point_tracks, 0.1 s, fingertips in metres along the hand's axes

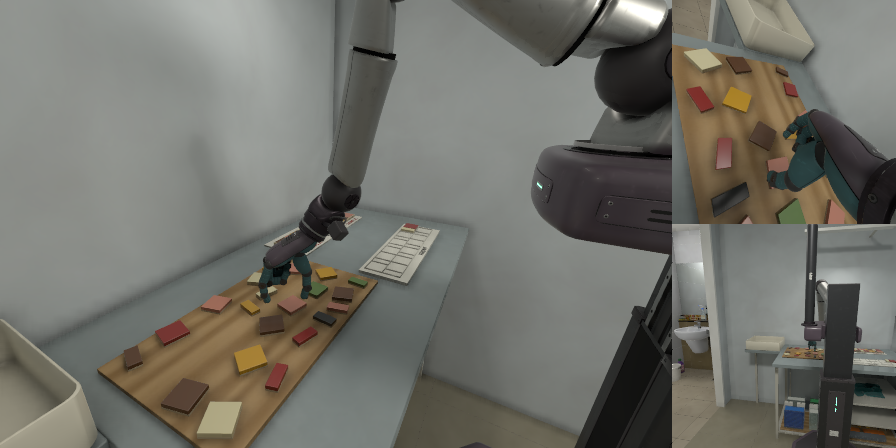R -102 144 609, -2 94 35, -98 5 -20, 39, tips 15 10 124, 15 84 125, 6 44 74, -10 40 66, -21 39 59. Base. Camera 1212, 2 -94 -35
0: (282.6, 239.8, 0.568)
1: (299.3, 292.5, 0.615)
2: (270.0, 295.4, 0.603)
3 thumb: (0.015, 0.010, 0.124)
4 index: (0.015, 0.084, 0.125)
5 middle: (0.006, 0.044, 0.074)
6 ring: (-0.010, 0.040, 0.066)
7 little: (-0.021, 0.039, 0.059)
base: (0.000, 0.000, 0.000)

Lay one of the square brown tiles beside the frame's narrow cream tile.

0: (268.2, 252.5, 0.544)
1: (286.8, 305.9, 0.593)
2: (256.1, 310.0, 0.579)
4 index: (0.015, 0.085, 0.125)
